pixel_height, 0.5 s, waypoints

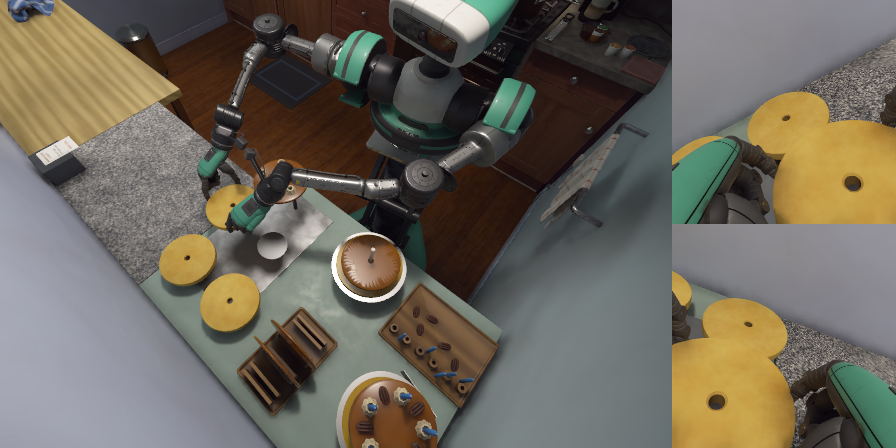R -331 767 550, 12 97 -20, -81 -2 -59, 56, tips 13 -1 124, 15 95 125, 6 44 74, -10 40 66, -21 39 59. L -250 766 448, -21 95 22, 74 1 67, 56, tips 12 1 124, 14 -95 125, 7 -43 74, -10 -40 66, -21 -39 60. Base. Camera 887, 1 87 50, 100 -1 0

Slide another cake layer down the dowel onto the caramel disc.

R216187171499494499499t509500500i503499500m500500499r500500500l500500500 L239215171501495501501t509500500i502501500m499500500r500500500l500500500 B500500500
